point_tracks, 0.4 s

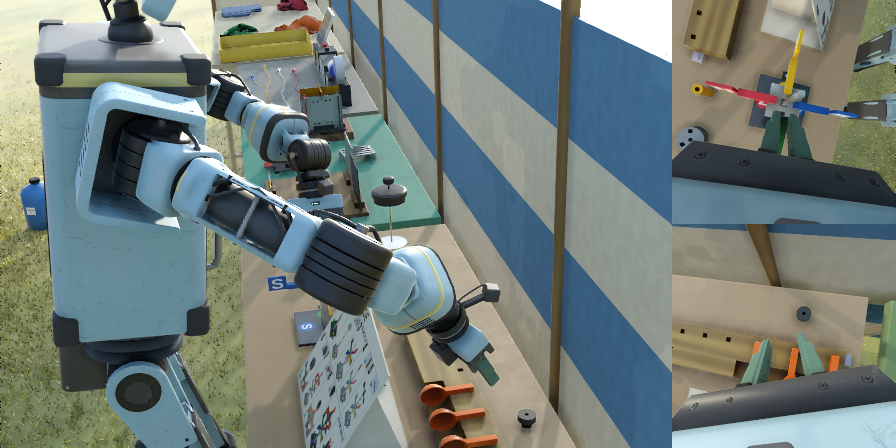R 245 245 1430, 51 67 54, 47 32 -83, 36. L -31 65 1771, 12 99 -3, -99 11 -10, 11. Base. Camera 1644, -7 -91 -41
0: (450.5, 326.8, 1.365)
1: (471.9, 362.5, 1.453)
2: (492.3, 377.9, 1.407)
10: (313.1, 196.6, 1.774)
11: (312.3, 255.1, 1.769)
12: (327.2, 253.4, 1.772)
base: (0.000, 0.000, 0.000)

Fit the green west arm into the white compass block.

0: (450.5, 326.6, 1.365)
1: (472.0, 362.4, 1.453)
2: (492.4, 377.8, 1.407)
10: (313.8, 201.1, 1.769)
11: (315.3, 259.5, 1.765)
12: (324.9, 258.4, 1.767)
